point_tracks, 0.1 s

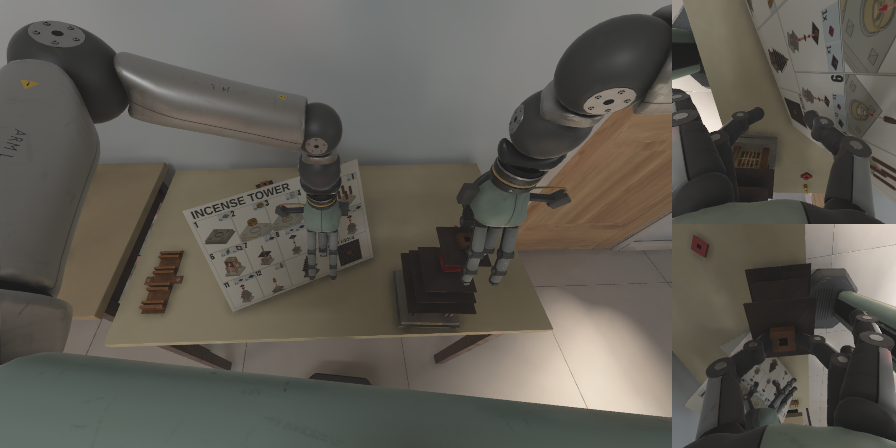R 241 27 502, -1 60 80, -2 80 -60, 22, tips 0 -22 145, 23 79 145, 0 18 146, -23 78 145. L -28 35 667, 0 57 82, 1 -82 57, 46, tips 0 33 145, 23 -101 131, 0 -31 147, -23 -100 131. Base. Camera 741, 0 -57 -82
0: (499.5, 192.3, 0.406)
1: (464.6, 228.3, 0.514)
2: (470.8, 247.7, 0.489)
3: (0.000, -0.022, 0.145)
4: (0.023, 0.079, 0.145)
5: (0.000, 0.018, 0.146)
6: (-0.023, 0.078, 0.145)
10: (321.5, 206.6, 0.568)
11: (323.9, 226.1, 0.685)
12: (322.9, 249.3, 0.648)
13: (0.000, 0.033, 0.145)
14: (0.023, -0.101, 0.131)
15: (0.000, -0.031, 0.147)
16: (-0.023, -0.100, 0.131)
base: (0.000, 0.000, 0.000)

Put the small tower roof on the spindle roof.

0: (498.2, 193.9, 0.409)
1: (464.9, 232.7, 0.513)
2: (468.8, 245.1, 0.496)
3: (0.000, -0.008, 0.140)
5: (0.000, -0.003, 0.137)
10: (321.4, 206.6, 0.568)
11: (323.8, 226.0, 0.685)
12: (322.9, 249.4, 0.647)
14: (0.023, -0.103, 0.128)
15: (0.000, -0.032, 0.147)
16: (-0.023, -0.103, 0.128)
